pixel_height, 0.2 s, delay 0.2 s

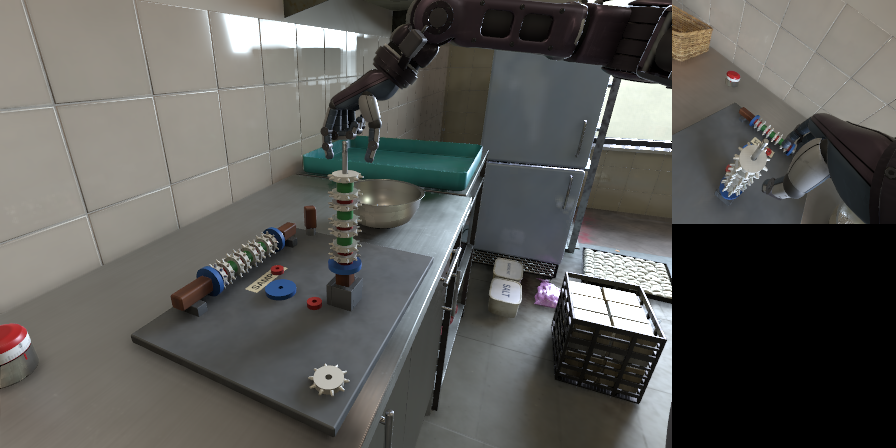R 18 121 536, -7 98 -17, -93 0 37, 31, tips 13 9 105, 13 69 106, 6 36 61, -8 34 53, -18 32 48. Base. Camera 372, 0 40 92, 100 1 0

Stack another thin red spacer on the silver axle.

R341162226518472495499t500500500i500501500m500500501r500500502l500501501 B500500500
